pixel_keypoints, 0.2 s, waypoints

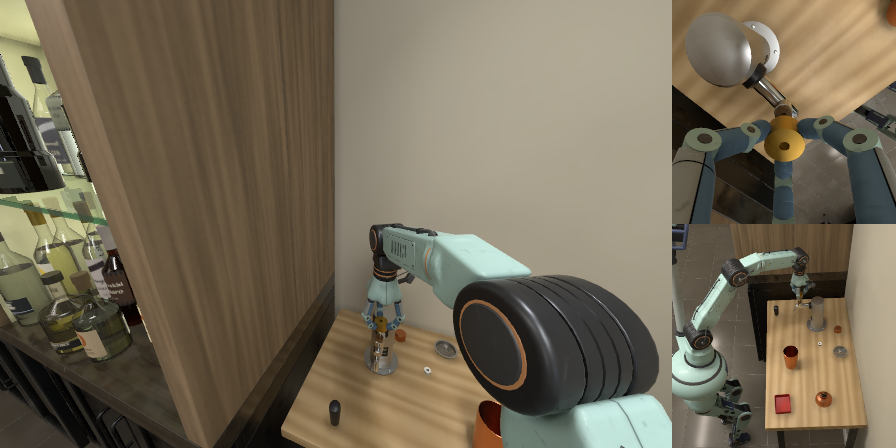R 125 272 622, 0 94 34, -6 34 -94, 29, tips 0 -22 145, 20 11 146, -20 11 145. Camera 727, 0 -94 -34

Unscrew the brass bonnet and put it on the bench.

R550584468546631469547644492t500519490i477485485m524488486
